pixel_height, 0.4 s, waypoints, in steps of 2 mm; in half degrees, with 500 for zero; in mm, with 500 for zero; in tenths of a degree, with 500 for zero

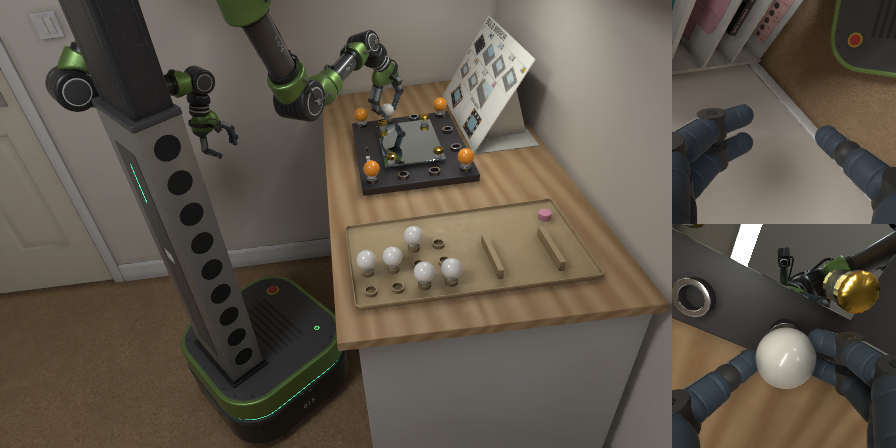R 79 717 1522, 0 100 0, -83 0 -55, 35, tips 0 -26 144, 12 26 147, -12 26 147. L -451 752 1448, 30 92 25, -70 39 -60, 46, tips 0 32 145, 12 -31 147, -12 -30 147. Base. Camera 1594, -7 61 79, 99 12 0

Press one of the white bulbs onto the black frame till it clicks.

R386111433500500500485t500526490i500477492m500477492 L224146421500500500501t500501500i500500500m500500500 B500500500
